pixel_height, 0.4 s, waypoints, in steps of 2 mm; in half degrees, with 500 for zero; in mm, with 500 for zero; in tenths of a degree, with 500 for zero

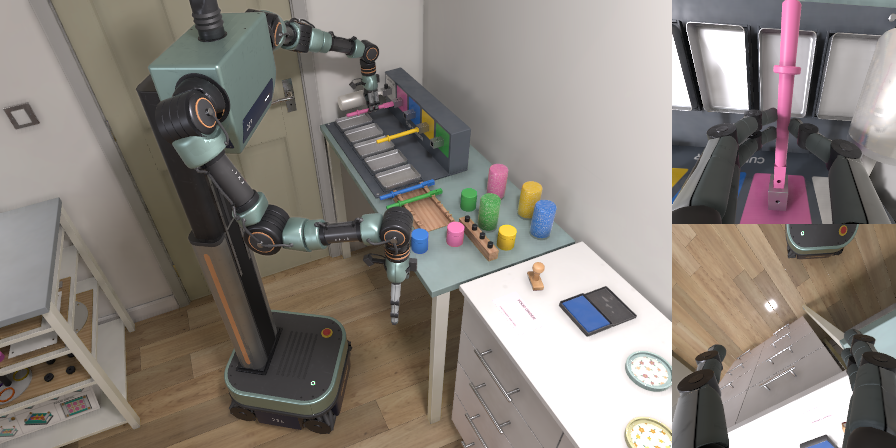R 57 987 819, 0 100 0, 22 0 98, 126, tips 0 -75 146, 12 74 147, -12 74 147. L 39 1007 1824, 0 100 -2, -34 2 94, 9, tips 0 12 145, 12 -13 147, -12 -14 146. Base. Camera 1976, -7 66 74, 99 10 0

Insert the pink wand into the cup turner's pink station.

R398294494t500500500i500500500m500500500 L378105484500500499491t500480490i500518492m500515494 B500500500
